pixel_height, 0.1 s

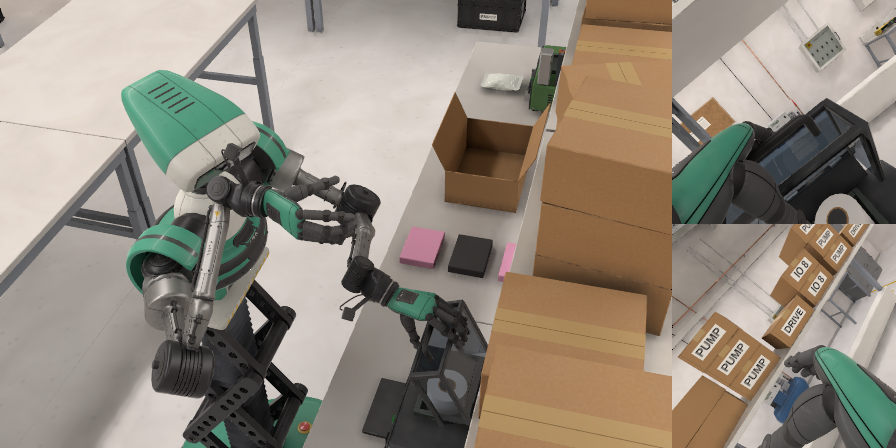R -56 865 1073, 98 0 22, 22 1 -98, 96, tips 15 -12 123, 21 106 124, 4 106 125, -13 107 122, -28 104 102. L 121 1277 1087, 47 84 -26, -74 54 41, 96, tips 15 12 123, 21 -106 124, 4 -106 125, -13 -107 122, -28 -104 102. Camera 1553, -5 65 76, 100 7 0

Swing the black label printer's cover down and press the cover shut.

R339199687 L425343259498504497500t500500500i500501500
